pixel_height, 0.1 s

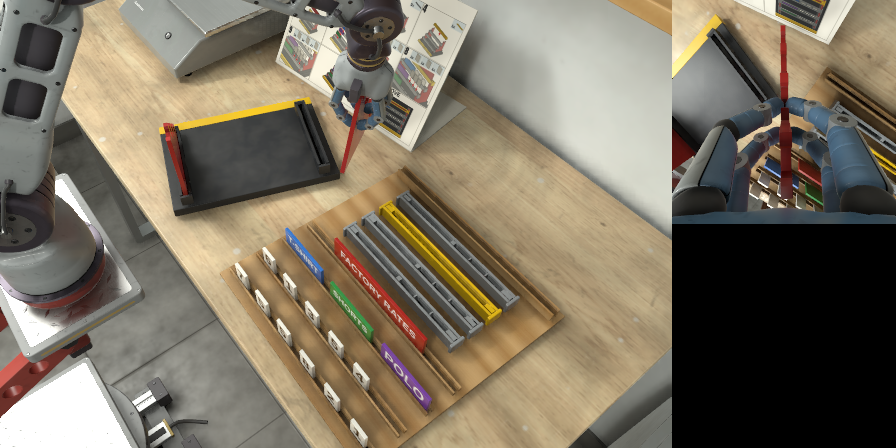R 38 706 764, -4 97 23, 94 12 -32, 1, tips 19 -7 146, 18 10 146, -18 10 146, -18 -8 146. Base. Camera 900, 0 80 60, 100 0 0

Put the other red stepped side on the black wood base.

R347107193505482498499t500523487i500466478m500467480r500533478 B500500500
